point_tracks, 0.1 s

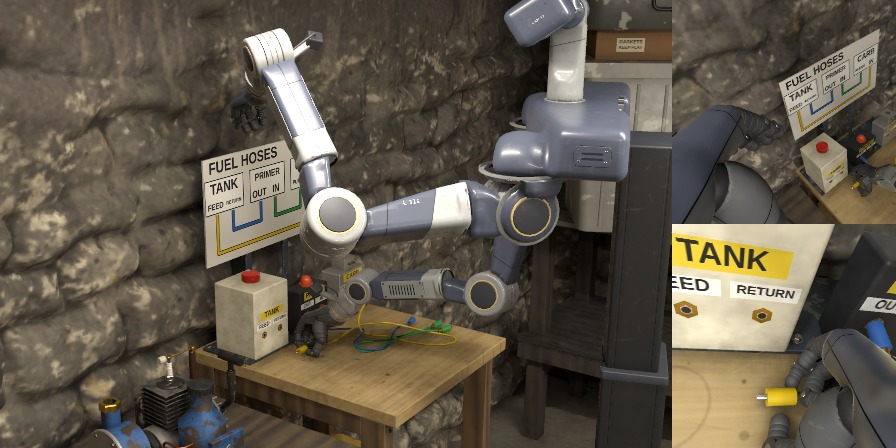R -75 302 2235, -33 94 7, -50 -24 83, 14, tips 17 27 106, 17 67 108, 7 44 74, -10 40 66, -21 40 60. L -109 -167 1747, 26 75 61, 58 38 -72, 96, tips 15 12 123, 21 -106 124, 4 -106 125, -13 -107 122, -28 -104 102. Base. Camera 907, 0 -96 -28
0: (319.5, 304.9, 2.226)
1: (305.9, 356.0, 2.221)
2: (299.0, 350.9, 2.249)
3: (0.017, 0.027, 0.106)
4: (0.017, 0.067, 0.108)
5: (0.007, 0.044, 0.074)
6: (-0.010, 0.040, 0.066)
7: (-0.021, 0.040, 0.060)
10: (254.1, 74.5, 1.674)
11: (292.2, 140.8, 1.705)
12: (257.6, 120.7, 1.788)
13: (0.015, 0.012, 0.123)
14: (0.021, -0.106, 0.124)
15: (0.004, -0.106, 0.125)
16: (-0.013, -0.107, 0.122)
17: (-0.028, -0.104, 0.102)
base: (0.000, 0.000, 0.000)

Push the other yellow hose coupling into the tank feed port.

0: (320.1, 305.1, 2.226)
1: (306.8, 356.3, 2.220)
2: (299.6, 351.2, 2.248)
3: (0.017, 0.027, 0.107)
4: (0.018, 0.068, 0.107)
7: (-0.020, 0.040, 0.060)
10: (254.1, 74.5, 1.674)
11: (292.1, 140.8, 1.705)
12: (257.6, 120.7, 1.788)
